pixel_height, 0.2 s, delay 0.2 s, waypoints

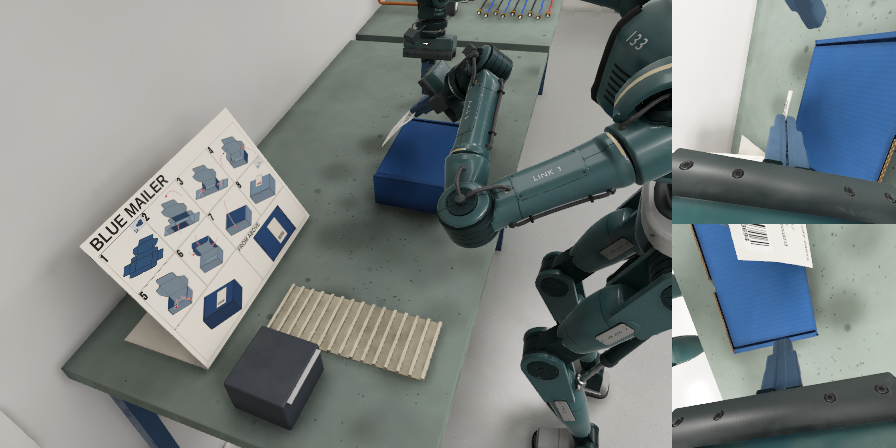R 148 600 1111, -8 98 -19, -92 0 40, 0. L 112 578 983, -56 65 52, 62 74 -26, 0. Base. Camera 773, -7 67 74, 99 11 0

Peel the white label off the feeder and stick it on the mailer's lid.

R426088173501500501500 L430102193503500505501 B500500500
